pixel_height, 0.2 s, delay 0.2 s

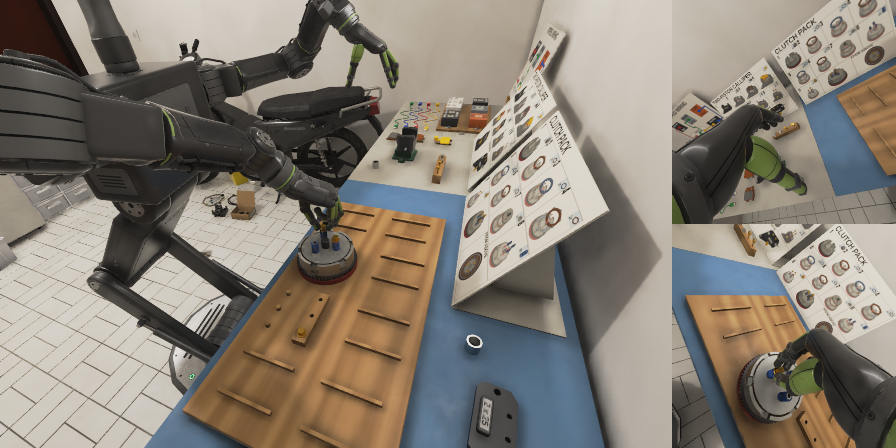R -58 398 532, 1 100 0, 98 -1 22, 6, tips 15 37 124, 24 57 126, 6 60 126, -10 41 64, -21 39 57. L 79 188 864, 0 100 0, -97 0 24, 96, tips 15 12 123, 21 -106 124, 4 -106 125, -13 -107 122, -28 -104 102. Base. Camera 505, -4 60 80, 100 7 0

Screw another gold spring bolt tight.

R321223107501598500494t502514494i498491497m499492496r500500496l500501496 L370082317500500500500 B500500500
